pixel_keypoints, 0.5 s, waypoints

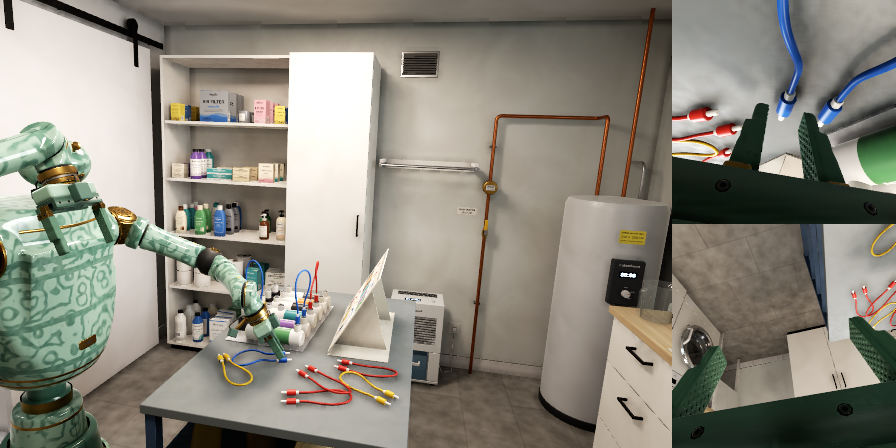R -501 37 863, 37 93 6, 22 -15 96, 110. L -169 383 1285, 45 86 25, -18 -19 97, 29. Base. Camera 642, 4 -98 -17

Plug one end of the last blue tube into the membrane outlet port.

R228443500 L424652504444694503444705504 B500500500
